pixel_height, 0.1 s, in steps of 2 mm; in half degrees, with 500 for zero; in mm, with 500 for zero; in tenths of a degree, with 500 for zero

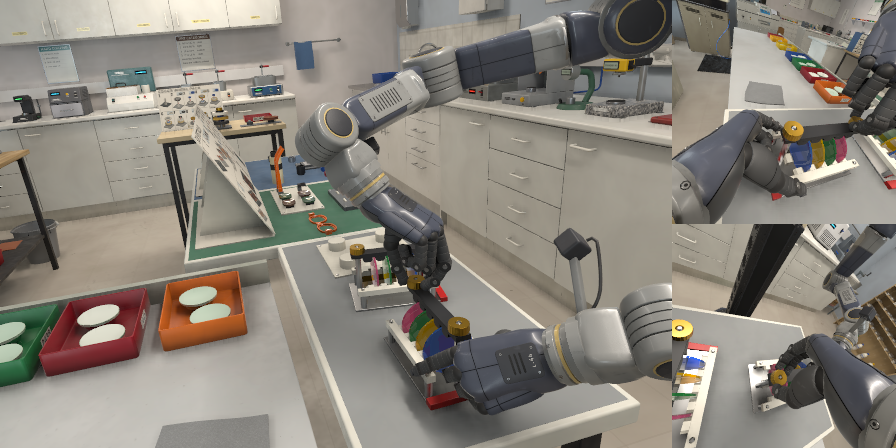R 89 311 589, 0 100 0, 93 0 -37, 18, tips 14 29 125, 24 63 125, 6 62 125, -10 41 65, -21 39 59. L 121 377 479, -21 64 74, 96 1 27, 61, tips 16 4 125, 17 -99 126, 6 -45 63, -11 -43 56, -22 -42 51. Base. Camera 1274, -3 35 94, 100 8 0

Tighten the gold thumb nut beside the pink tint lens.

R415276481500551500484t503517495i499494498m500494497r500500497l500500498 L456362448500501499485t499465500i501536501m500500500r500500500l500500500 B500500500
